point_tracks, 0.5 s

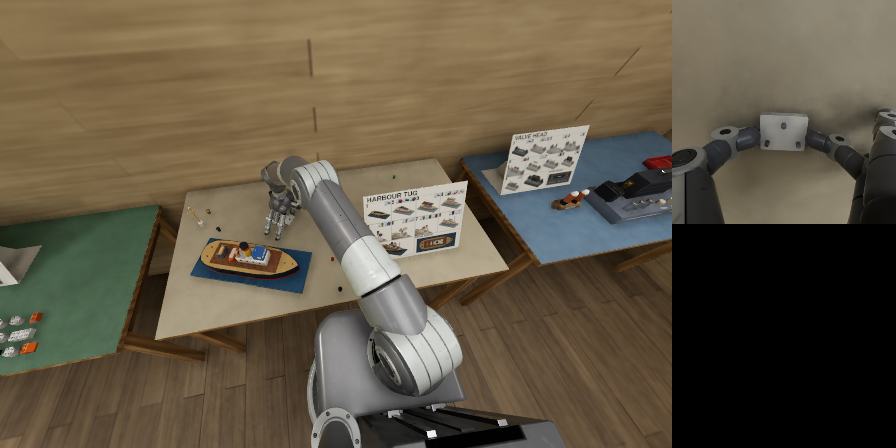R -232 -28 1128, 0 57 82, -50 71 -50, 51, tips 0 -39 164, 30 111 168, 0 35 165, -30 113 167. Base. Camera 925, 0 -57 -82
0: (281.6, 200.7, 1.030)
1: (290.7, 212.0, 1.146)
2: (281.7, 222.4, 1.111)
3: (0.000, -0.039, 0.164)
4: (0.030, 0.111, 0.168)
5: (0.000, 0.035, 0.165)
6: (-0.030, 0.113, 0.167)
base: (0.000, 0.000, 0.000)

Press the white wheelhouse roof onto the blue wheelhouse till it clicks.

0: (281.2, 199.2, 1.022)
1: (291.1, 210.0, 1.140)
2: (280.7, 221.9, 1.100)
3: (0.000, -0.043, 0.169)
4: (0.030, 0.123, 0.159)
5: (0.000, 0.041, 0.170)
6: (-0.030, 0.121, 0.161)
